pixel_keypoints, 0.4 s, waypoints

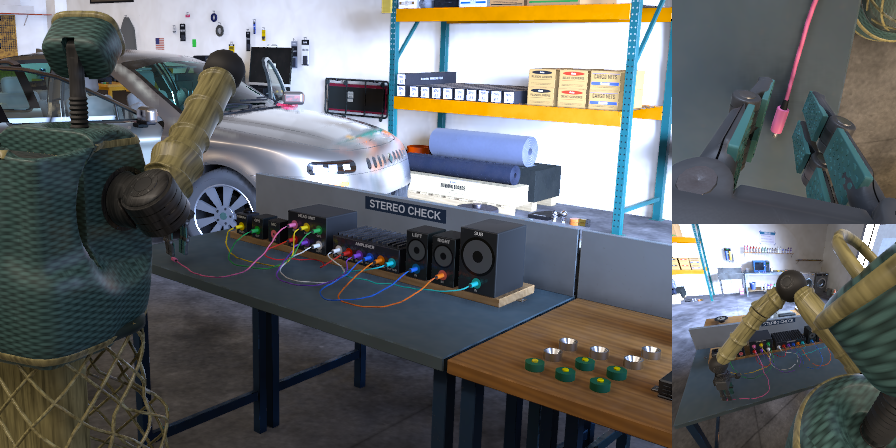R -515 81 2626, -1 98 22, -85 11 -52, 30. Camera 711, 1 -98 -22

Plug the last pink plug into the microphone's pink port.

R340495502347547501336550503
